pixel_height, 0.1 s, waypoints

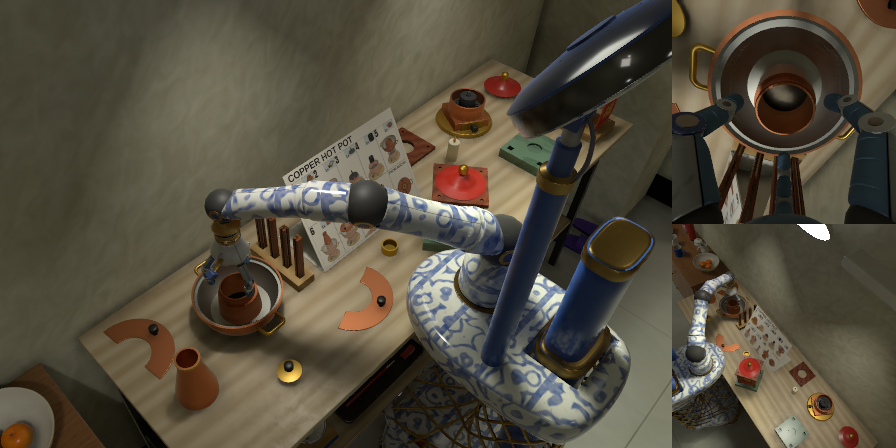R -249 1195 931, -1 100 0, -64 0 77, 100, tips 0 -58 146, 50 29 147, -50 29 147. Base. Camera 1339, 0 73 68, 100 0 0

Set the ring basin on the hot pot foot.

R235281124500500500490t500507500i496498500m504498500 B501500500
